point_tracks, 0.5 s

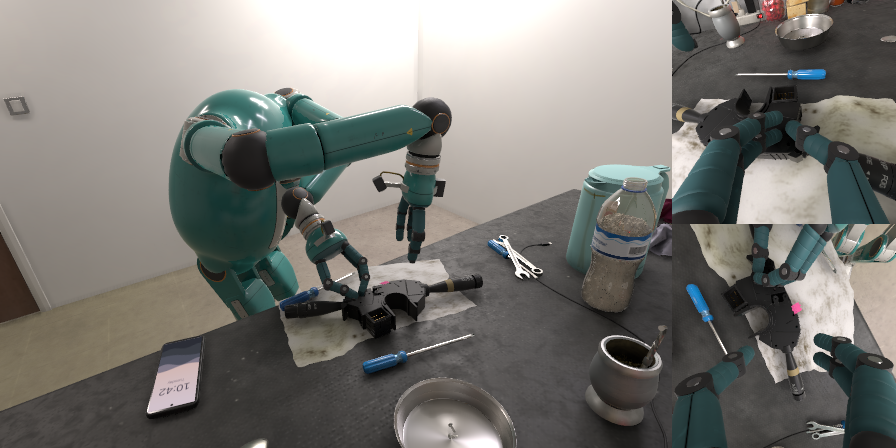R 141 38 735, -7 91 41, 1 -41 91, 66, tips 0 -42 146, 12 40 147, -12 41 147. L 40 130 749, 53 75 -39, -84 45 -29, 3, tips 0 10 146, 12 -10 146, -12 -9 147. Camera 493, -8 -90 -42
0: (417.8, 183.6, 0.685)
1: (411.9, 253.3, 0.696)
2: (404.7, 232.9, 0.774)
3: (0.000, -0.042, 0.146)
4: (0.012, 0.040, 0.147)
5: (-0.012, 0.041, 0.147)
10: (323.5, 242.0, 0.795)
11: (350.5, 291.7, 0.745)
12: (360.1, 286.0, 0.752)
13: (0.000, 0.010, 0.146)
14: (0.012, -0.010, 0.146)
15: (-0.012, -0.009, 0.147)

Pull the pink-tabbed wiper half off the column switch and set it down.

0: (407.8, 206.9, 0.706)
1: (402.8, 274.4, 0.716)
2: (395.2, 252.2, 0.795)
3: (0.000, -0.043, 0.146)
4: (0.012, 0.041, 0.147)
10: (323.7, 243.3, 0.796)
11: (350.4, 293.3, 0.747)
12: (360.0, 287.6, 0.754)
